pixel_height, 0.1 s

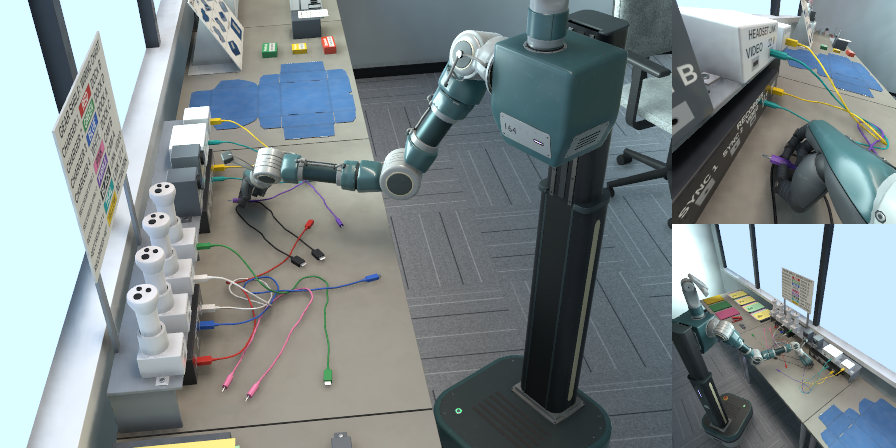R -310 1150 1778, -43 90 -1, -2 0 100, 1, tips 18 35 106, 19 56 108, 7 45 63, -10 43 56, -22 42 51. Base. Camera 1168, -3 57 82, 100 5 0

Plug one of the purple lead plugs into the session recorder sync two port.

R236203016500501500499t502508496i501493496m500500500r500500500l501500500 B500500500
